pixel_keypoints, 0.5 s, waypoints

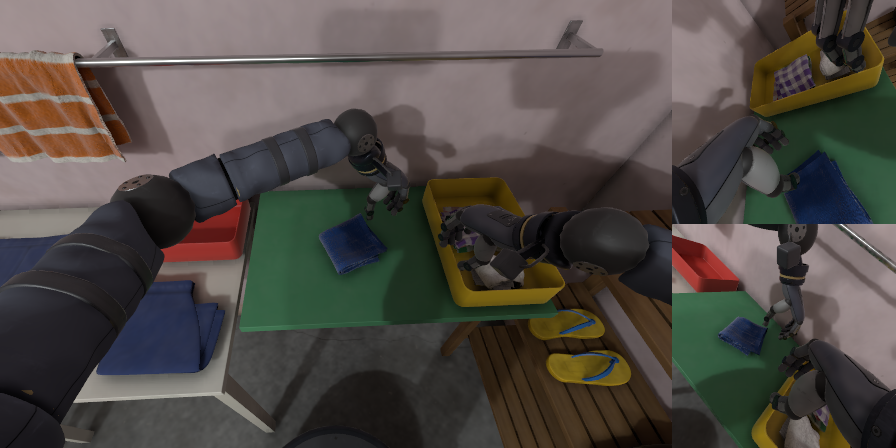R 210 50 539, -13 56 82, -38 -79 48, 33, tips 15 23 124, 21 71 125, 4 71 125, -12 72 122, -28 74 110. L 100 -27 666, -15 69 71, -88 24 -42, 45, tips 15 -17 125, 21 -77 125, 4 -77 125, -13 -77 121, -27 -80 109. Base. Head 0 50. Camera 1417, 0 -64 -76

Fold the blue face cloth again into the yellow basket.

R655480500625558502610524498t500500500i500500500m500500500r500501500l500500500 L560411494531485497559473498t500500500i500500500m500500500r500500500l500500500
